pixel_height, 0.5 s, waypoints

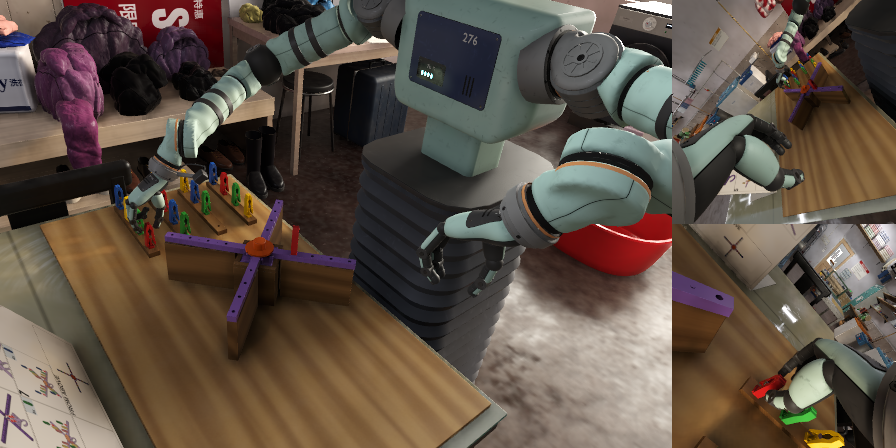R -338 627 873, 0 100 0, -79 0 -62, 12, tips 13 22 104, 13 57 105, 6 37 63. L 174 362 447, 0 100 1, 85 1 -53, 31, tips 12 -18 104, 18 -61 105, 4 -62 105. Base. Camera 703, 5 55 83, 100 -9 0

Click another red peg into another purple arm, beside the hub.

R147227071500500500494t500502500i501495500m500499500 L455278341t500500500i500501500m500500500 B500500500
